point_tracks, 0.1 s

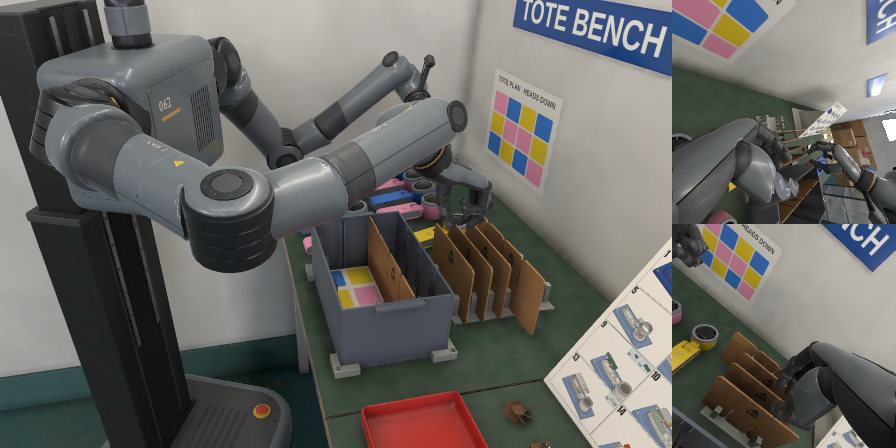R 219 -8 894, 9 85 51, 96 -20 17, 16, tips 16 30 123, 25 63 124, 6 63 125, -13 40 66. L 200 -190 1076, -36 49 -79, -78 -63 -3, 24, tips 17 -27 124, 25 -67 125, 6 -67 125, -13 -40 66. Base. Camera 1403, -1 -87 -50
0: (461.5, 155.7, 0.832)
1: (449.4, 220.4, 0.891)
2: (468.4, 216.2, 0.897)
3: (0.016, 0.030, 0.123)
4: (0.025, 0.063, 0.124)
5: (0.006, 0.063, 0.125)
6: (-0.013, 0.040, 0.066)
10: (440.2, 115.3, 1.171)
11: (421.1, 127.1, 1.075)
12: (437.0, 140.1, 1.077)
13: (0.017, -0.027, 0.124)
14: (0.025, -0.067, 0.125)
15: (0.006, -0.067, 0.125)
16: (-0.013, -0.040, 0.066)
base: (0.000, 0.000, 0.000)

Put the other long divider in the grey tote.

0: (497.0, 161.8, 0.830)
1: (482.1, 225.9, 0.890)
2: (501.2, 221.8, 0.896)
3: (0.017, 0.030, 0.123)
10: (440.1, 115.4, 1.171)
11: (421.0, 127.2, 1.076)
12: (436.8, 140.1, 1.077)
13: (0.017, -0.027, 0.123)
14: (0.025, -0.066, 0.125)
